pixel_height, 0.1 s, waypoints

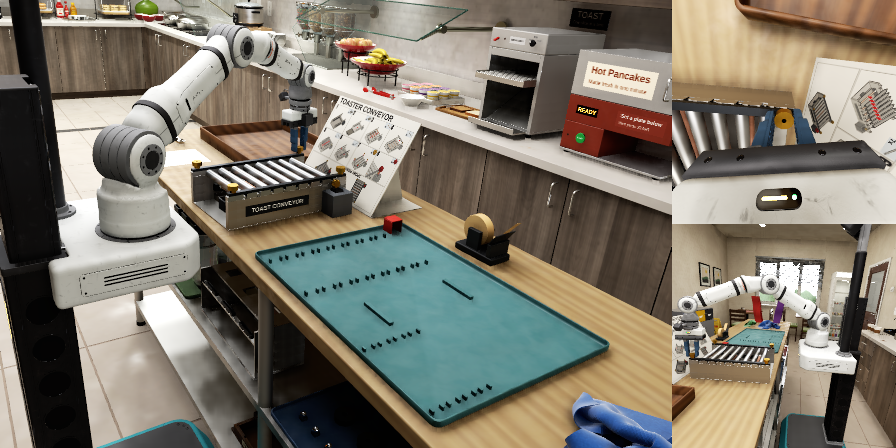R -89 505 1785, 0 100 1, 70 0 72, 27. Base. Camera 635, 2 39 92, 100 -6 0

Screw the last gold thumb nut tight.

R298146129499591500474 B500500500
